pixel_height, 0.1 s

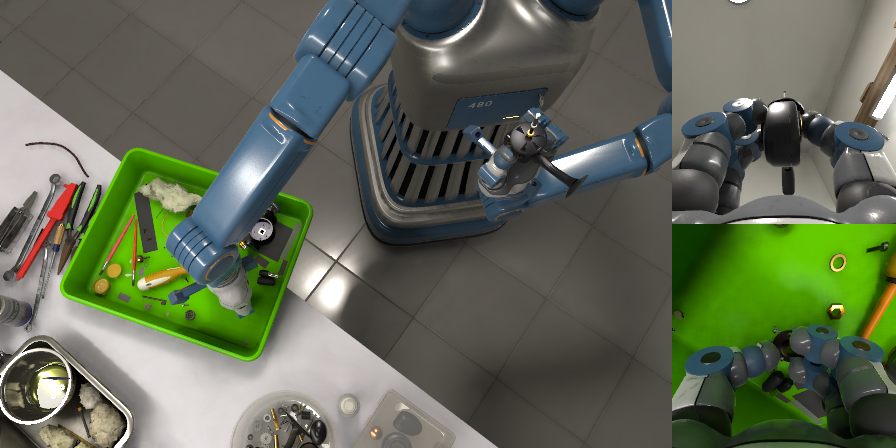R -171 879 175, 2 100 -3, -43 3 90, 6, tips 0 -15 107, 15 14 109, -15 15 108. L 228 589 294, -19 -98 -8, -77 20 -60, 22, tips 0 23 115, 15 -22 117, -15 -22 117. Camera 901, 0 95 31, 100 0 0

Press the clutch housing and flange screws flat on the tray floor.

R236286021500500500499t500501500i500499501m499500500 L521144313500500500485t500485492i493514492m508513493
